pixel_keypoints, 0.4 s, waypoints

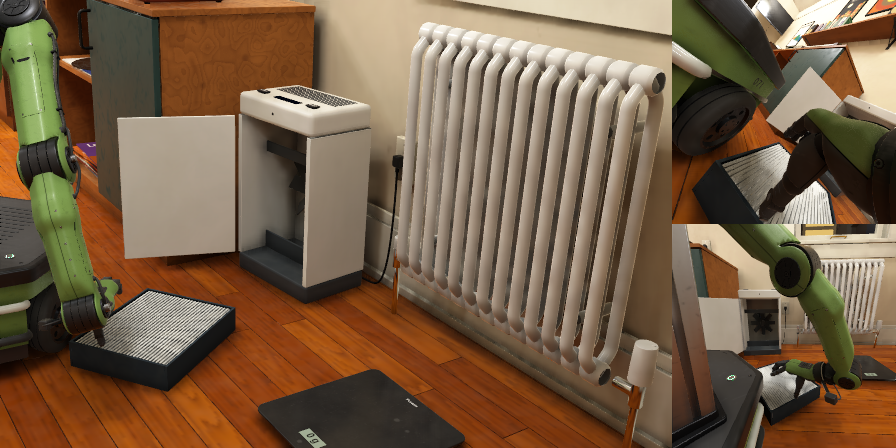R -492 194 1727, -2 58 82, -8 -81 58, 96, tips 15 -12 123, 21 103 125, 4 106 125, -13 107 122. Camera 940, 4 -93 -35

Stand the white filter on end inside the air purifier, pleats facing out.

R257605499267689492274625496t500506501i500497500m500495500r500495500
